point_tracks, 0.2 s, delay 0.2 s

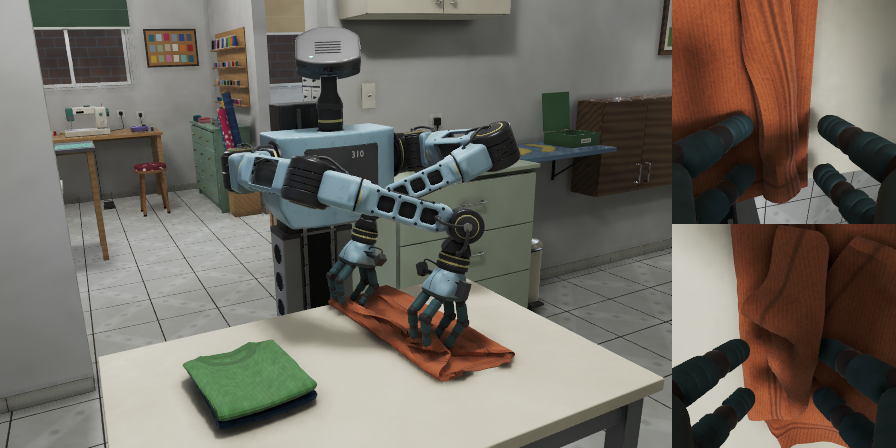R 185 215 1062, -25 96 10, 83 16 54, 41, tips 19 -29 131, 19 28 131, -19 28 131, -19 -28 131. L 29 169 1287, -24 96 10, -83 -15 -54, 40, tips 19 29 131, 19 -27 131, -19 -27 131, -19 28 131. Base. Camera 548, -4 -96 -27
0: (448.3, 275.5, 1.050)
1: (419.8, 334.6, 1.046)
2: (443.0, 336.0, 1.078)
3: (0.019, -0.029, 0.131)
4: (0.019, 0.028, 0.131)
5: (-0.019, 0.028, 0.131)
6: (-0.019, -0.028, 0.131)
10: (360.5, 246.4, 1.275)
11: (337.0, 295.0, 1.271)
12: (358.0, 297.1, 1.303)
13: (0.019, 0.029, 0.131)
14: (0.019, -0.027, 0.131)
15: (-0.019, -0.027, 0.131)
16: (-0.019, 0.028, 0.131)
base: (0.000, 0.000, 0.000)

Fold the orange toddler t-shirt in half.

0: (442.0, 274.5, 1.042)
1: (422.3, 336.5, 1.051)
2: (446.7, 332.0, 1.082)
6: (-0.019, -0.029, 0.131)
10: (355.6, 245.4, 1.267)
11: (340.2, 296.7, 1.277)
12: (362.1, 293.9, 1.308)
13: (0.019, 0.028, 0.131)
14: (0.019, -0.028, 0.131)
15: (-0.019, -0.028, 0.131)
16: (-0.019, 0.029, 0.131)
